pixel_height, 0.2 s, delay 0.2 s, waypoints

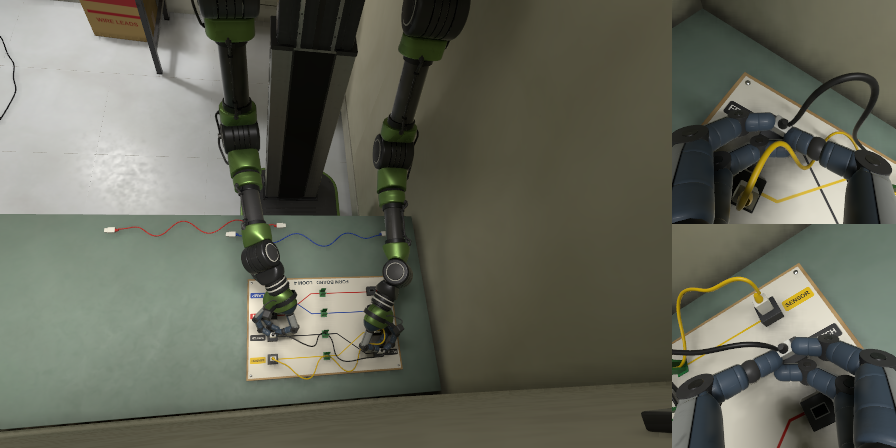R 31 1119 175, -7 76 -65, -93 18 31, 0, tips 0 -10 130, 12 15 131, -12 -2 127. L 327 1120 138, 18 70 -69, -87 -21 -44, 0, tips 0 9 128, 12 -16 132, -12 1 126. Base. Camera 1162, 16 89 42, 98 -18 0

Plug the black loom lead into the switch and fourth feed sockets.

R274335031504500500500t500511495i500477481m500497496 L376351030504501500500t500485489i500519490m500505497 B500500500
